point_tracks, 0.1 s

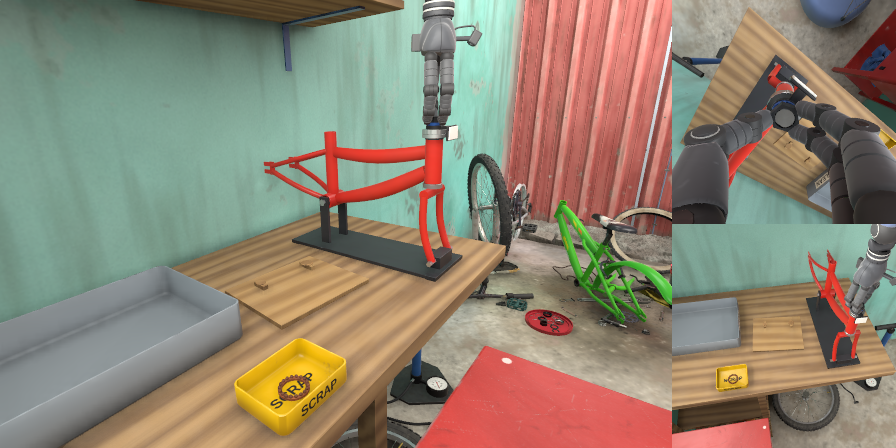R 205 -231 799, 4 95 32, -10 32 -94, 21, tips 0 -24 176, 15 22 178, -15 17 177. Base. Camera 1169, -4 -95 -32
0: (435.6, 50.2, 0.761)
1: (431.6, 112.2, 0.819)
2: (434.2, 113.1, 0.780)
3: (0.000, -0.024, 0.176)
4: (0.015, 0.022, 0.178)
5: (-0.015, 0.017, 0.177)
base: (0.000, 0.000, 0.000)

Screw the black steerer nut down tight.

0: (437.9, 49.8, 0.760)
1: (435.8, 111.9, 0.811)
2: (434.8, 112.7, 0.787)
3: (0.000, -0.003, 0.168)
4: (0.015, 0.007, 0.172)
5: (-0.015, 0.006, 0.173)
